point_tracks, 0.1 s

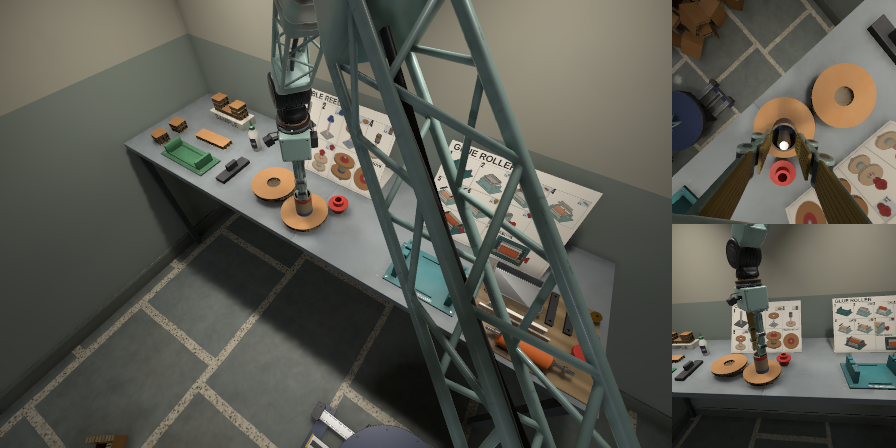R -112 -119 983, 0 60 80, -12 -80 59, 46. Base. Camera 864, 0 -60 -80
0: (297.2, 158.4, 0.887)
1: (301.3, 194.0, 0.964)
2: (300.3, 179.5, 1.003)
base: (0.000, 0.000, 0.000)

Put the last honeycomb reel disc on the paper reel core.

0: (297.1, 158.0, 0.885)
1: (301.2, 193.8, 0.962)
2: (300.2, 179.2, 1.001)
